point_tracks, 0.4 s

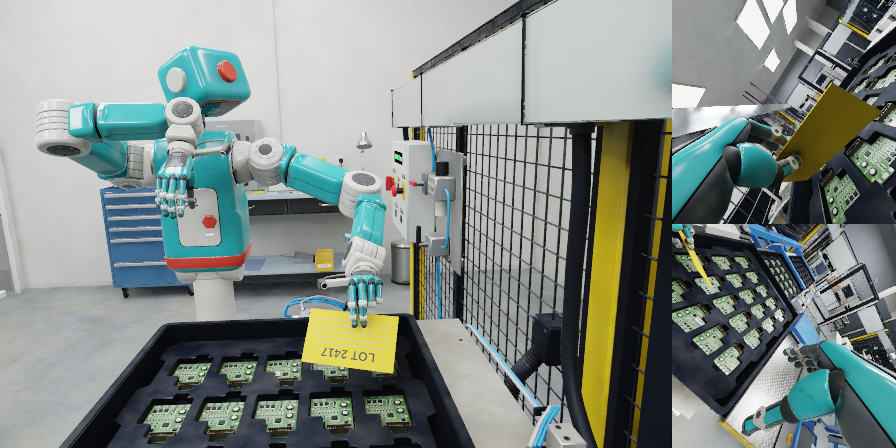R -247 -26 748, 3 98 21, 2 21 -98, 63, tips 10 -8 81, 14 69 82, 3 70 83, -8 70 80, -19 69 68. L 32 138 640, 1 85 -52, 8 52 85, 0, tips 10 -26 81, 16 -33 82, 3 -35 82, -7 -28 37, -14 -28 34. Camera 389, -3 -98 -21
0: (176.6, 132.8, 0.723)
1: (191.6, 203.2, 0.789)
2: (176.2, 212.1, 0.707)
3: (0.010, -0.008, 0.081)
4: (0.014, 0.069, 0.082)
5: (0.003, 0.070, 0.083)
6: (-0.008, 0.070, 0.080)
7: (-0.019, 0.069, 0.068)
10: (355.3, 246.2, 0.702)
11: (358.4, 324.0, 0.648)
12: (357.8, 319.3, 0.631)
13: (0.010, -0.026, 0.081)
14: (0.016, -0.033, 0.082)
15: (0.003, -0.035, 0.082)
16: (-0.007, -0.028, 0.037)
17: (-0.014, -0.028, 0.034)

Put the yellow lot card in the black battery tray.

0: (176.6, 132.8, 0.723)
1: (191.5, 203.1, 0.789)
2: (176.2, 212.1, 0.708)
10: (352.7, 274.7, 0.686)
11: (355.8, 356.9, 0.632)
12: (355.1, 352.9, 0.615)
13: (0.012, -0.036, 0.077)
14: (0.013, -0.025, 0.079)
15: (0.003, -0.031, 0.081)
16: (-0.007, -0.028, 0.036)
